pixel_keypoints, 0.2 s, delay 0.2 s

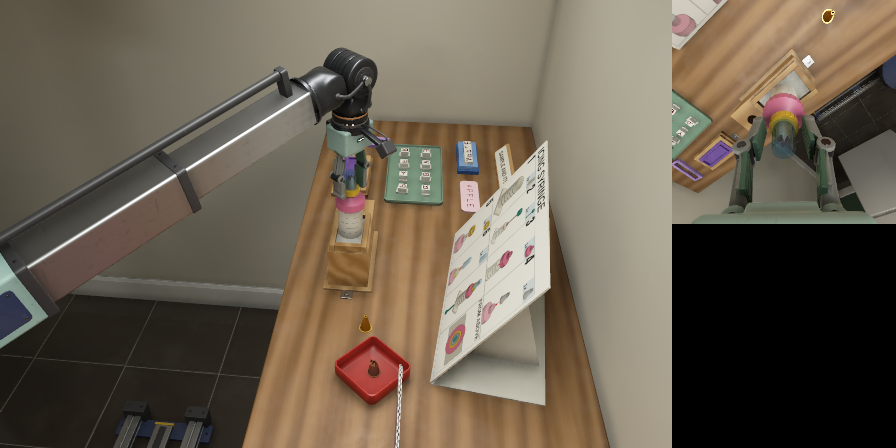R 27 -75 1201, 2 79 62, -72 44 -54, 43. Camera 895, -2 -79 -62

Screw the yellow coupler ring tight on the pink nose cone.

R513358500517436491508444509
